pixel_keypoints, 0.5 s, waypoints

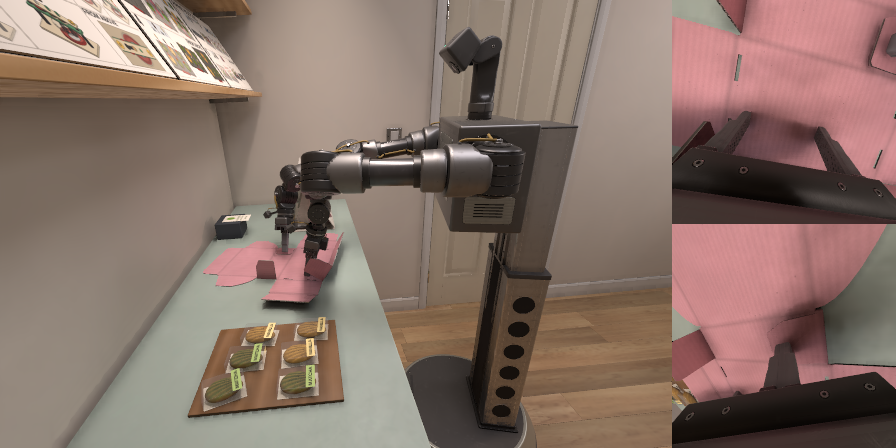R -197 96 1205, -2 100 0, 17 0 99, 0. L -88 145 1089, -17 90 40, 15 -37 91, 89. Base. Camera 552, -5 -93 -37

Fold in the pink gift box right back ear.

R451465501451511512452510512 L479520505478552508470578500 B500500500
